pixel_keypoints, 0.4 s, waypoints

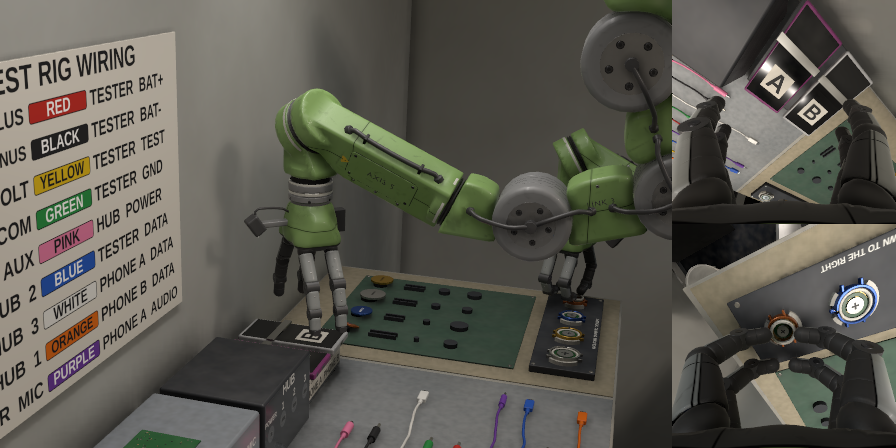R 404 127 1657, -1 96 29, -61 22 -76, 21, tips 18 -19 131, 18 18 131, -18 12 128, -18 -13 128. L -38 111 1304, -2 96 29, -37 -28 89, 126, tips 18 74 147, 18 -74 147, -18 -74 147, -18 74 147. Base. Camera 1412, 2 -96 -29

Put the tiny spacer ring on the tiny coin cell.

R733509500733601501721612499t500497500i500502500m500503500r500497500 L473494500455591500491647500
